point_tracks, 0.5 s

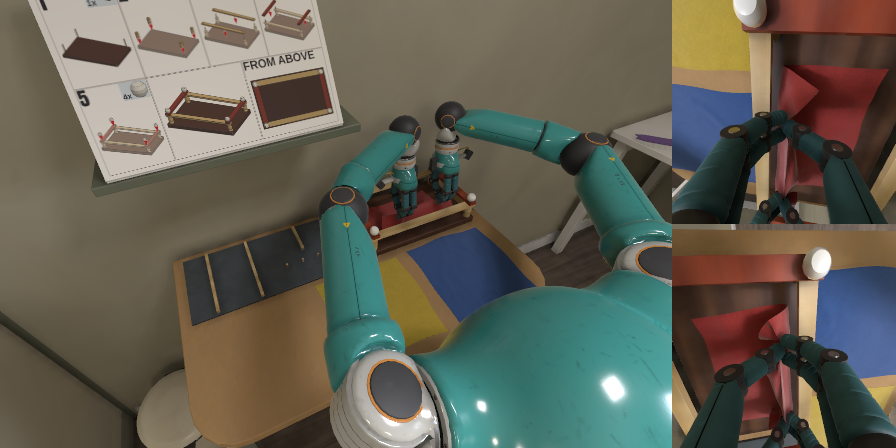R 301 -77 967, 9 79 60, 40 52 -75, 0, tips 0 -7 146, 12 4 148, -12 4 148. L 181 -33 933, 9 79 61, -40 -53 75, 0, tips 0 6 146, 12 -4 148, -12 -4 147. Base. Camera 719, -3 -72 -69
0: (444.3, 158.1, 0.894)
1: (437.9, 194.6, 0.974)
2: (442.4, 197.8, 0.959)
3: (0.000, -0.007, 0.146)
4: (0.012, 0.004, 0.148)
5: (-0.012, 0.004, 0.148)
10: (401.9, 173.0, 0.860)
11: (398.5, 209.4, 0.940)
12: (402.4, 213.0, 0.925)
13: (0.000, 0.006, 0.146)
14: (0.012, -0.004, 0.148)
15: (-0.012, -0.004, 0.147)
base: (0.000, 0.000, 0.000)

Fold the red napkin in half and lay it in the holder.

0: (443.7, 158.7, 0.898)
1: (434.9, 192.8, 0.985)
2: (439.2, 196.5, 0.971)
3: (0.000, 0.008, 0.139)
4: (0.012, -0.009, 0.141)
5: (-0.012, -0.009, 0.141)
10: (401.1, 173.4, 0.864)
11: (395.8, 207.3, 0.951)
12: (399.7, 211.4, 0.937)
13: (0.000, -0.009, 0.139)
14: (0.012, 0.009, 0.141)
15: (-0.012, 0.008, 0.142)
